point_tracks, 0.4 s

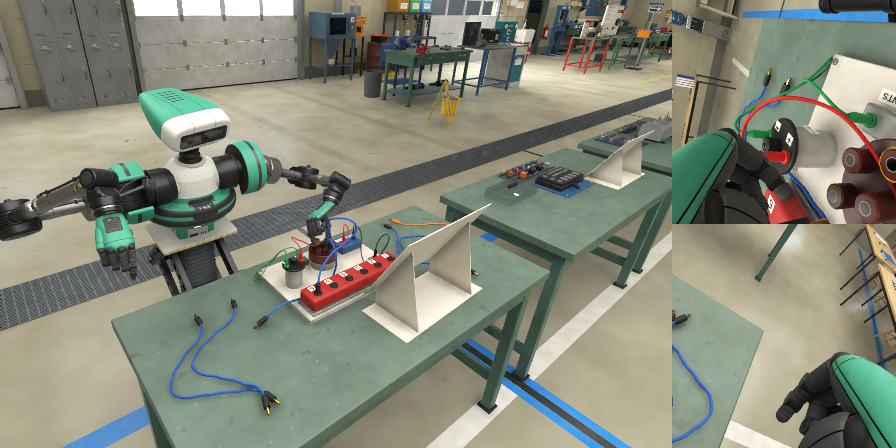R -484 108 1003, -2 88 48, 52 42 -74, 16, tips 15 25 124, 16 68 125, 6 44 74, -10 40 66, -21 39 60. L -52 60 1482, 18 98 3, 91 -18 37, 12, tips 15 -27 124, 15 -66 126, 7 -43 74, -10 -40 66, -22 -39 59. Base. Camera 917, 4 -88 -48
0: (119.1, 224.5, 0.945)
1: (129.1, 265.2, 1.016)
2: (131.5, 272.7, 0.990)
3: (0.015, 0.025, 0.124)
4: (0.016, 0.068, 0.125)
5: (0.006, 0.044, 0.074)
6: (-0.010, 0.040, 0.066)
7: (-0.021, 0.039, 0.060)
10: (313.9, 206.3, 1.479)
11: (324.4, 239.2, 1.488)
12: (315.9, 241.0, 1.476)
13: (0.015, -0.027, 0.124)
14: (0.015, -0.066, 0.126)
15: (0.007, -0.043, 0.074)
16: (-0.010, -0.040, 0.066)
17: (-0.022, -0.039, 0.059)
base: (0.000, 0.000, 0.000)

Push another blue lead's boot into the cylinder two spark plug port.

0: (119.0, 224.8, 0.945)
1: (129.1, 265.5, 1.016)
2: (131.5, 273.0, 0.990)
3: (0.015, 0.026, 0.124)
4: (0.015, 0.068, 0.125)
10: (318.2, 208.8, 1.462)
11: (328.9, 242.0, 1.471)
12: (320.2, 243.9, 1.459)
13: (0.011, -0.027, 0.124)
15: (0.006, -0.043, 0.074)
17: (-0.021, -0.039, 0.059)
base: (-0.023, 0.000, 0.001)
